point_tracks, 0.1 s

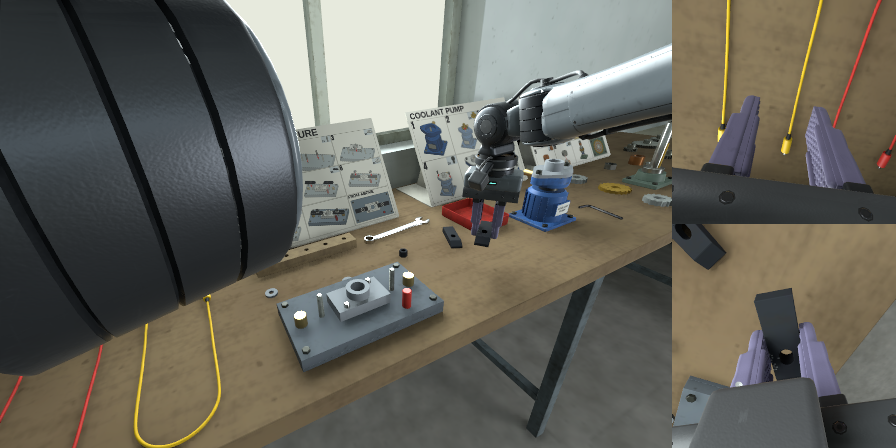R 303 11 635, 8 89 45, 86 17 -48, 26. L -298 89 445, 8 89 45, -91 25 -34, 40. Base. Camera 414, -7 -89 -46
0: (493.0, 171.4, 0.581)
1: (472.2, 226.4, 0.646)
2: (496.8, 230.3, 0.624)
10: (89.5, 208.6, 0.391)
11: (101.8, 291.9, 0.435)
12: (149.2, 278.5, 0.455)
base: (0.000, 0.000, 0.000)

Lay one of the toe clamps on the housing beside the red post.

0: (471.9, 175.5, 0.564)
1: (459.0, 232.2, 0.624)
2: (469.4, 234.8, 0.612)
10: (89.4, 208.4, 0.391)
11: (101.7, 291.7, 0.435)
12: (149.0, 278.3, 0.456)
